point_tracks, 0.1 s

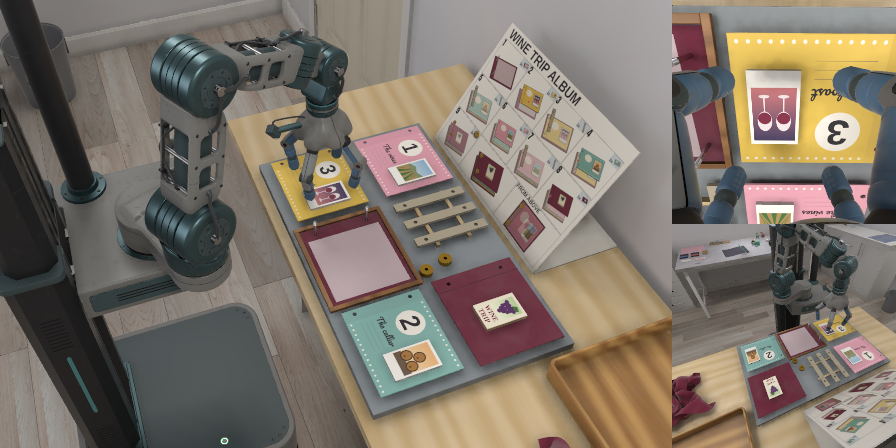R -25 -104 1462, 0 67 74, 40 -68 62, 108, tips 0 -64 158, 63 0 158, 0 63 158, -63 0 158. Base. Camera 1111, 0 -67 -74
0: (321.6, 123.8, 1.373)
1: (309.0, 191.5, 1.423)
2: (335.4, 150.4, 1.502)
3: (0.000, -0.064, 0.158)
4: (0.063, 0.000, 0.158)
5: (0.000, 0.063, 0.158)
6: (-0.063, 0.000, 0.158)
base: (0.000, 0.000, 0.000)

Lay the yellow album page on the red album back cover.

0: (321.9, 126.7, 1.375)
1: (309.1, 194.2, 1.425)
2: (335.8, 153.1, 1.504)
3: (0.000, -0.063, 0.158)
4: (0.064, 0.000, 0.158)
5: (0.000, 0.064, 0.158)
6: (-0.064, 0.000, 0.158)
